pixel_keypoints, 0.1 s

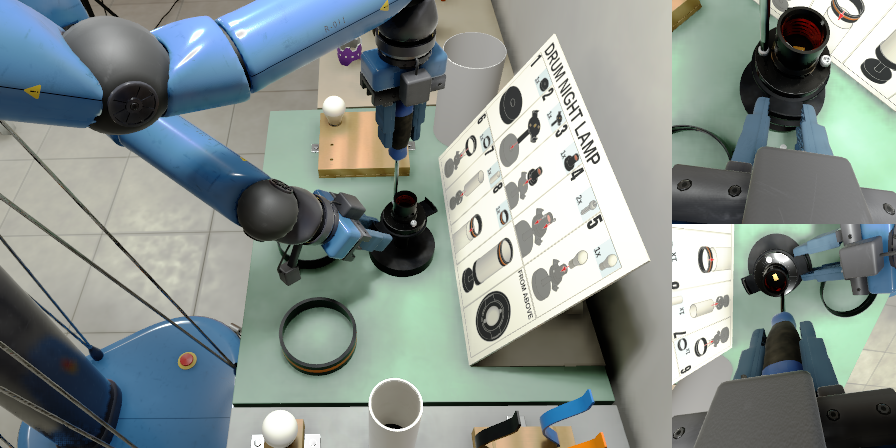R 86 -126 745, 4 64 77, -94 28 -18, 30. L 60 15 844, 65 14 75, 50 67 -55, 28. Base. Camera 1554, -5 -62 -78

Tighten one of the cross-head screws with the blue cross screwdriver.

R567249503576364493547362512 L486496500541520509534507491 B500500500
